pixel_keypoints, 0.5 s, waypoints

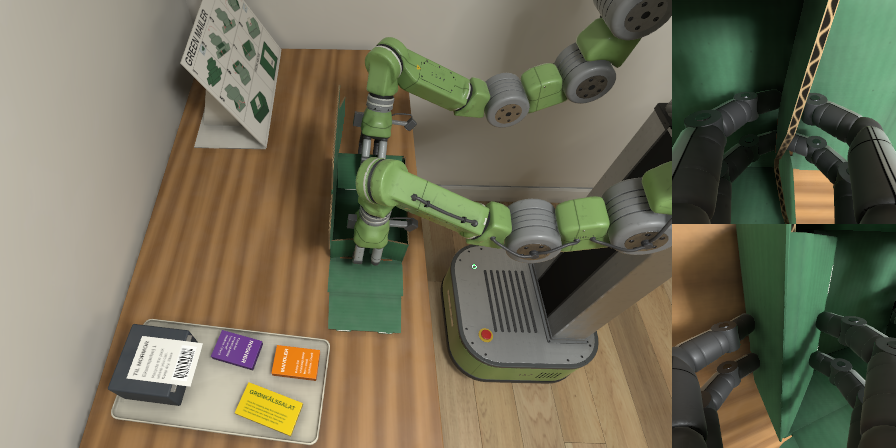R 79 -133 1070, -12 85 51, 0 52 -86, 46, tips 18 -29 145, 18 33 146, -18 29 146, -18 -29 145. L 63 63 978, -7 54 84, -6 84 -55, 0, tips 22 6 144, 18 -9 144, -18 -7 141, -18 6 140. Base. Camera 867, 0 -55 -83

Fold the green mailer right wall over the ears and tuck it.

R539356489529410500530429518t500507499i500489498m500489498r500511499 L534502509527551508528539507t500491496i500508498m500512495r500490496 B500500500
